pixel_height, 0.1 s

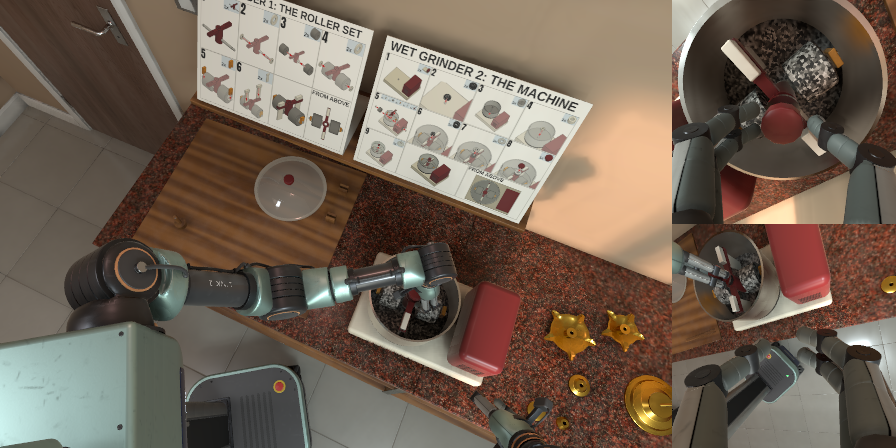R 303 918 -4, -5 90 44, 78 31 -54, 25, tips 0 -22 145, 12 20 147, -12 21 147. L 204 1064 254, 0 100 0, -44 0 90, 45, tips 0 32 145, 12 -31 146, -12 -31 147. Base. Camera 1300, 0 92 38, 100 0 0

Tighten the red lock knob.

R487402383500500500499t500501500i500500500m500500500 L415291236500446500501t500500500i500500500m500500500
